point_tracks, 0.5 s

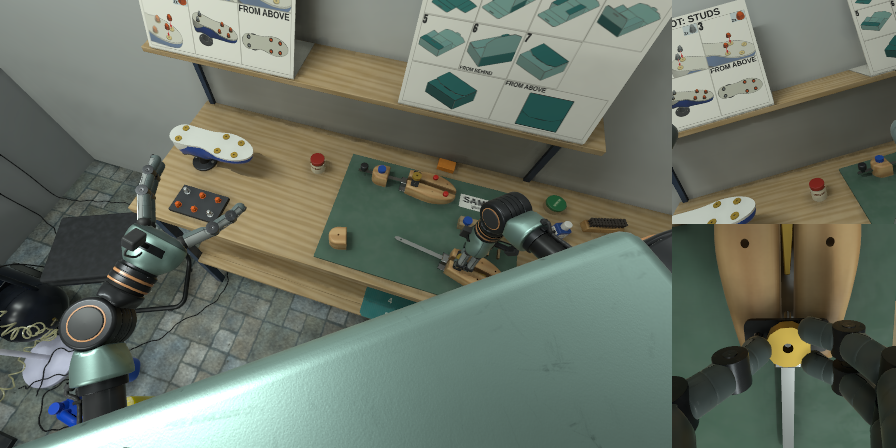R 337 86 840, 0 46 89, -42 81 -42, 16, tips 0 -16 144, 12 16 146, -12 18 146. L -229 -58 523, 43 -84 33, 87 48 9, 126, tips 0 75 145, 12 -74 147, -12 -74 147. Base. Camera 863, 0 -47 -88
0: (481.0, 236.2, 0.734)
1: (464.3, 249.7, 0.848)
2: (460.8, 261.4, 0.833)
3: (0.000, -0.016, 0.144)
4: (0.012, 0.016, 0.146)
5: (-0.012, 0.018, 0.146)
10: (150.4, 251.4, 0.484)
11: (235.7, 209.5, 0.530)
12: (154.7, 165.8, 0.517)
13: (0.000, 0.075, 0.145)
14: (0.012, -0.074, 0.147)
15: (-0.012, -0.074, 0.147)
base: (0.000, 0.000, 0.000)

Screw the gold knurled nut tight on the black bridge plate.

0: (480.2, 237.7, 0.737)
1: (466.4, 257.2, 0.843)
2: (458.5, 257.0, 0.843)
3: (0.000, 0.002, 0.135)
4: (0.012, 0.002, 0.140)
5: (-0.012, 0.002, 0.139)
10: (150.5, 251.4, 0.484)
11: (235.8, 209.5, 0.530)
12: (154.8, 165.8, 0.517)
